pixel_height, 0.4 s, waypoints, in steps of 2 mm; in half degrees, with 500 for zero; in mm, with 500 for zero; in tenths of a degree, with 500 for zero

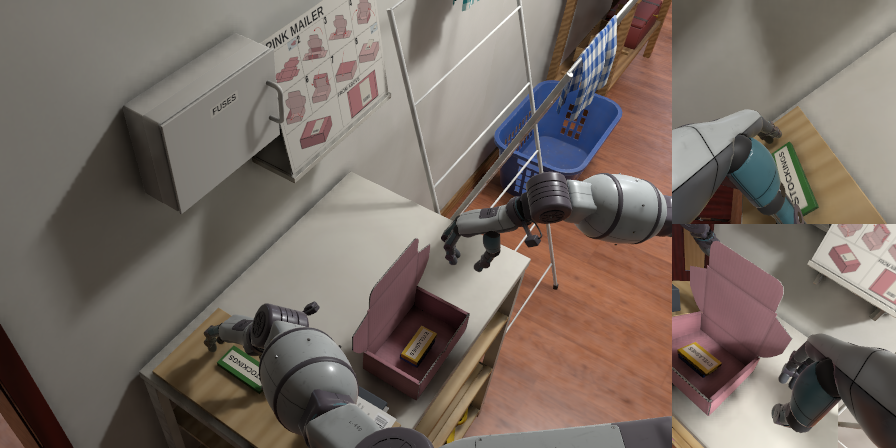R 299 1194 1022, -9 99 -5, -91 -6 40, 35, tips 21 30 153, 30 86 154, 6 86 154. L -185 1268 806, -3 100 -5, 81 0 -59, 119, tips 21 19 150, 31 -139 150, 6 -141 153. Base. Camera 2094, 0 73 69, 100 0 0

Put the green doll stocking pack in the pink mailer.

R466259450500500500501t500501500i500500500m500499500 L246365402500500500499t500500500i500500500m500500500 B500500500
